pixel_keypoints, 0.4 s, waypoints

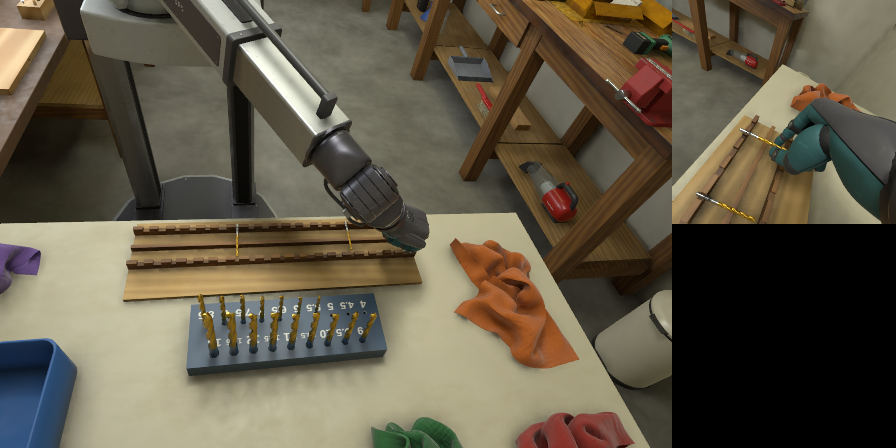R 117 25 814, -20 42 89, 98 0 22, 0, tips 20 38 122, 21 54 121, 6 29 74, -9 26 81, -17 28 71. Base. Camera 1468, 15 -64 -75

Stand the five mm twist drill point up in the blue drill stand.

R578455477548516458558518458t501503499i500497500r500500500l500500500 B500500500
